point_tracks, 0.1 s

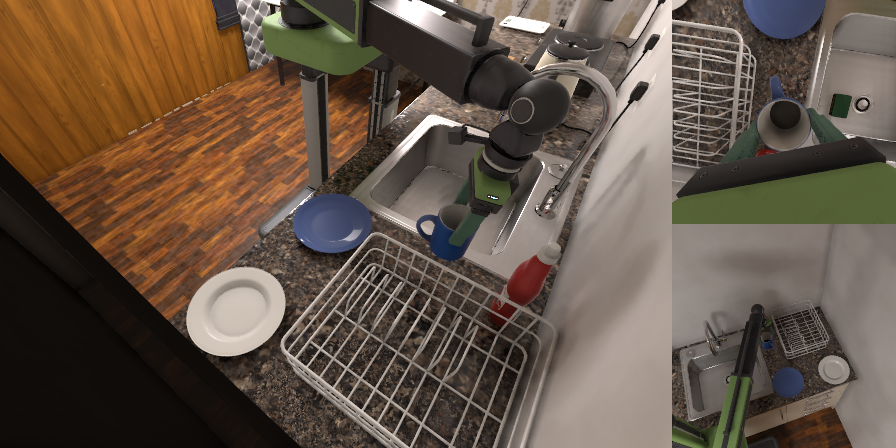R 240 -3 656, -15 62 77, 24 -73 63, 78. Camera 1558, -1 -65 -76
0: (487.2, 177.6, 0.563)
1: (456.3, 240.4, 0.625)
2: (456.8, 204.3, 0.687)

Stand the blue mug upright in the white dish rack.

0: (493.2, 164.8, 0.542)
1: (460.6, 226.5, 0.611)
2: (460.7, 198.6, 0.659)
